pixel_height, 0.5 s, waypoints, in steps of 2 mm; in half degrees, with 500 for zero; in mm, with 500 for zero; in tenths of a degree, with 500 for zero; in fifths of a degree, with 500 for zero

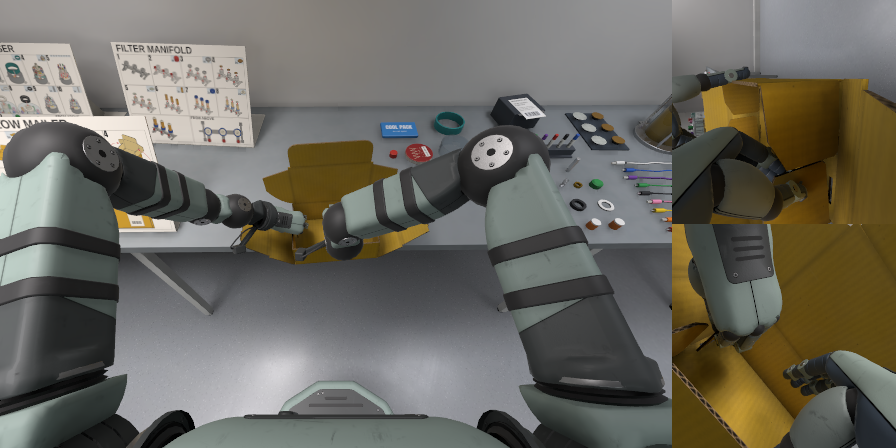R -12 597 391, -1 99 17, -12 -17 98, 81, tips 10 -15 101, 17 88 105, 4 90 105, -11 90 102. L -106 621 426, 3 82 57, -98 -8 17, 0, tips 14 -36 104, 18 -46 106, 5 -43 104, -10 -38 102. Base. Head 0 55. Camera 1465, 0 82 57, 100 0 0

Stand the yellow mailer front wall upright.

R330231434500500500492t507511504i501501500m500500500r500501500 L296227419534501492500t498464476i497529483m499507496r500501499 B499500500 E500500
